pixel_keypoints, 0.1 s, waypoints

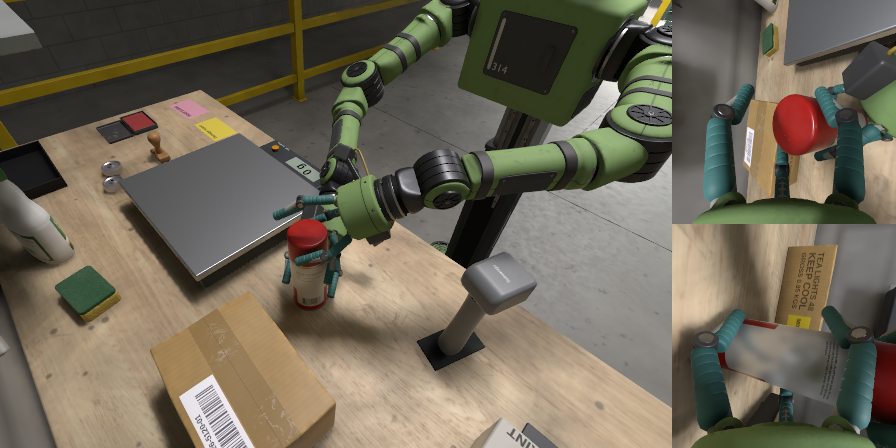R -37 109 610, -19 89 -41, 45 -29 -84, 91. L -63 15 542, -88 32 34, 24 -30 92, 75. Camera 1470, 3 -71 -71

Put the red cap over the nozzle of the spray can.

R491501500466598496491587506 L528475499468501493448529510
